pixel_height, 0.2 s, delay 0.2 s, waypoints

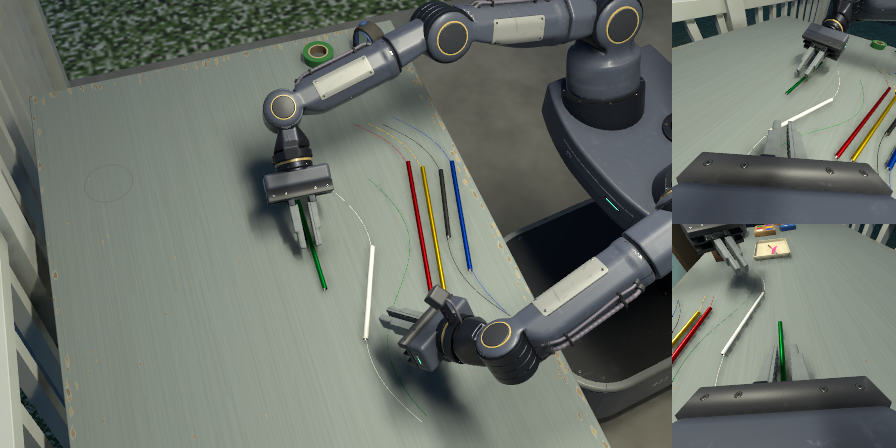R -62 1166 834, 20 54 -82, -97 0 -24, 16. L 68 1128 660, -65 53 55, 64 0 76, 8. Camera 1196, -1 80 60, 100 2 0

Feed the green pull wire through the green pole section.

R311244014 L390317068500500500501
